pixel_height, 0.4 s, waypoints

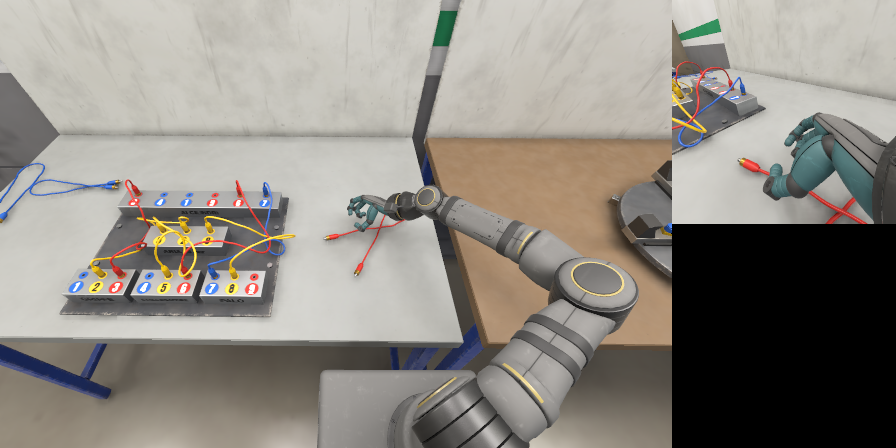R 40 603 515, -67 70 -25, -34 0 94, 18, tips 14 18 91, 14 61 91, 5 36 63. Base. Head 0 50. Camera 652, 0 77 64, 100 0 0

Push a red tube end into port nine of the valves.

R345226031499507504499t500500500i500500500m499500500 B500500500
